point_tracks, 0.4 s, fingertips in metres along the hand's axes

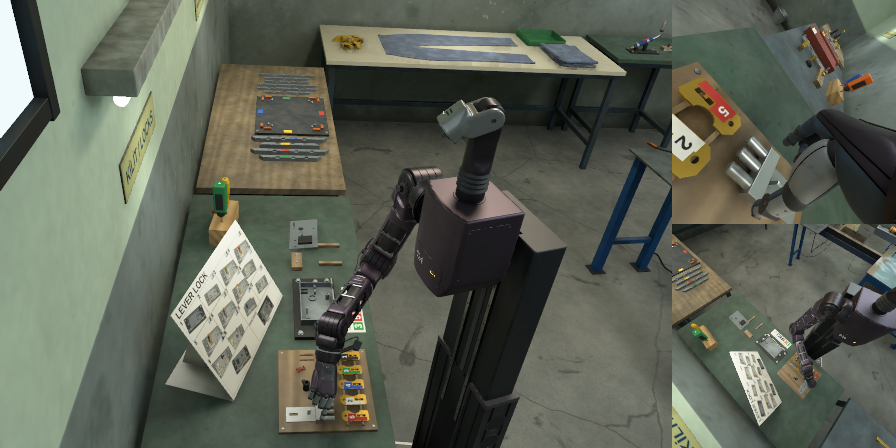R -36 453 1480, -27 79 54, 8 58 -81, 46, tips 13 -2 104, 13 78 107, 5 37 62, -8 34 56, -18 33 50. Base. Camera 1270, 7 -81 -58
0: (333.7, 371.4, 1.415)
1: (319.9, 391.9, 1.507)
2: (321.5, 413.7, 1.453)
3 thumb: (0.013, -0.002, 0.104)
4 index: (0.013, 0.078, 0.107)
5 middle: (0.005, 0.037, 0.062)
6 ring: (-0.008, 0.034, 0.056)
7 little: (-0.018, 0.033, 0.050)
base: (0.000, 0.000, 0.000)

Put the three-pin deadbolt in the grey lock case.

0: (330.9, 376.2, 1.428)
1: (317.3, 396.2, 1.520)
2: (319.1, 418.5, 1.465)
3 thumb: (0.013, -0.003, 0.104)
4 index: (0.013, 0.082, 0.105)
